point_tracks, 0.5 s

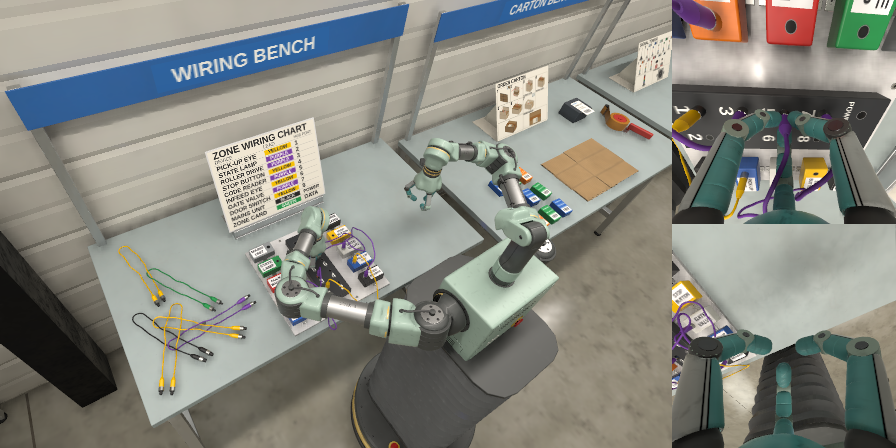R 302 -77 1516, -9 63 77, 90 37 -20, 29, tips 0 -23 133, 19 12 132, -19 11 132. L -89 130 1514, -10 60 79, -91 -38 18, 8, tips 0 13 146, 10 -6 146, -10 -5 146. Base. Camera 1332, 9 -63 -77
0: (428.0, 177.5, 1.424)
1: (412.9, 199.0, 1.521)
2: (425.9, 204.0, 1.511)
3: (0.000, -0.023, 0.133)
4: (0.019, 0.012, 0.132)
5: (-0.019, 0.011, 0.132)
10: (312.0, 240.0, 1.419)
11: (306.6, 257.7, 1.516)
12: (313.7, 260.8, 1.511)
13: (0.000, 0.013, 0.146)
14: (0.010, -0.006, 0.146)
15: (-0.010, -0.005, 0.146)
base: (0.000, 0.000, 0.000)

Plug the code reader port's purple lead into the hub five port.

0: (427.8, 177.5, 1.425)
1: (412.8, 199.0, 1.522)
2: (425.8, 204.0, 1.512)
4: (0.020, 0.011, 0.132)
5: (-0.020, 0.011, 0.132)
10: (311.8, 242.4, 1.429)
11: (307.6, 260.3, 1.525)
12: (312.6, 262.5, 1.522)
13: (0.000, -0.004, 0.137)
14: (-0.010, 0.009, 0.131)
15: (0.009, 0.008, 0.133)
